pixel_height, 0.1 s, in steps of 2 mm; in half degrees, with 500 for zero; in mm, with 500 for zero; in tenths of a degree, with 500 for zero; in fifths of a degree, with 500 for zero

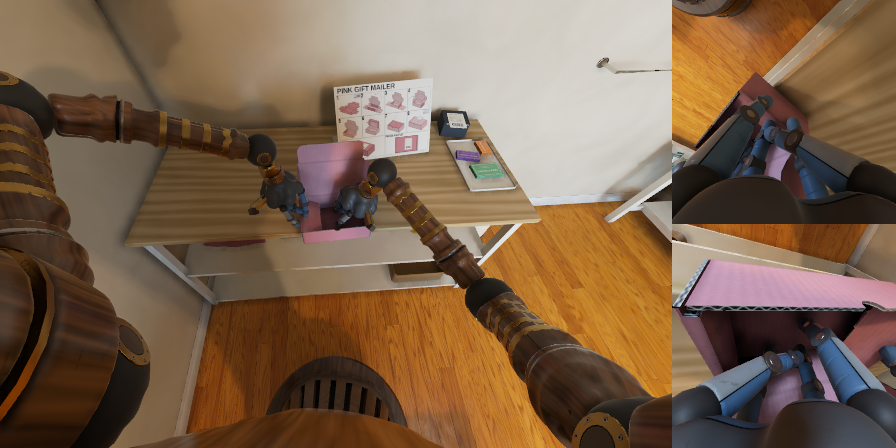R 37 778 585, -32 93 18, -81 -37 45, 0, tips 0 27 160, 36 7 190, -1 37 191, -32 4 189. L -145 718 545, 17 98 2, -98 17 -11, 0, tips 0 -27 161, 32 -5 190, -1 -34 190, -24 -4 188. Base. Head 8 55. Camera 1607, 0 82 57, 100 0 0

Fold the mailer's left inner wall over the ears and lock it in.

R345216410499500499500t500502498i502494501m500496499r483494504 L293216438498500512500t500500499i500500500m501510497r492500501 B500500500 E501500
